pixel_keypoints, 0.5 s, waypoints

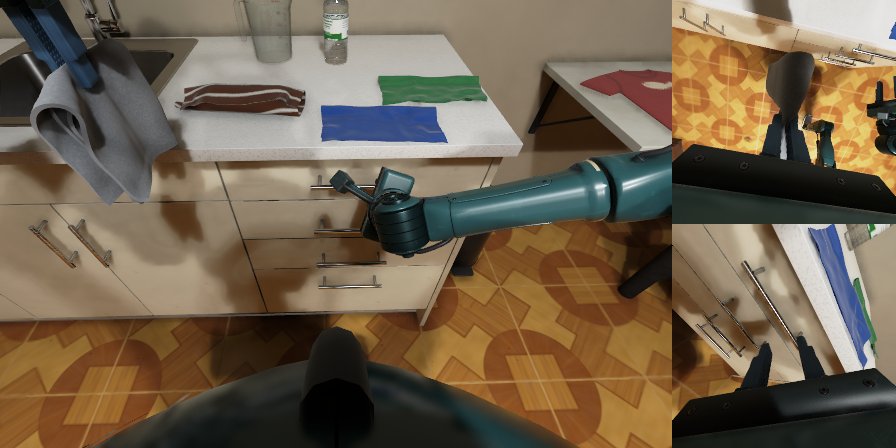R 77 -54 597, -2 -26 96, 30 -92 -25, 36. L -267 -155 327, -1 62 79, 100 1 0, 9. Base. Head 0 48. Camera 1268, 0 -67 -74

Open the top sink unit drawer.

R543477532534474526536431521 L131087463244268474221268473 B500500500 E500500
